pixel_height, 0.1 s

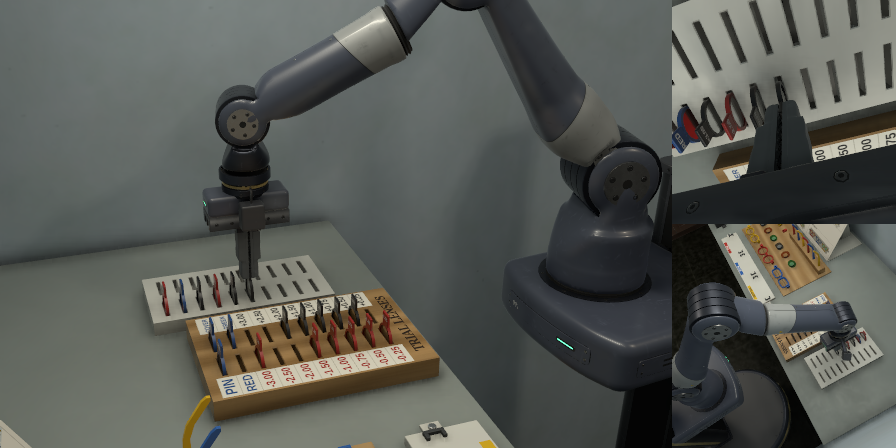R -123 545 1051, 0 100 -1, 95 1 32, 2. Camera 609, 0 41 91, 100 0 0

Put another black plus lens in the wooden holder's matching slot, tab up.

R247248094500500500498
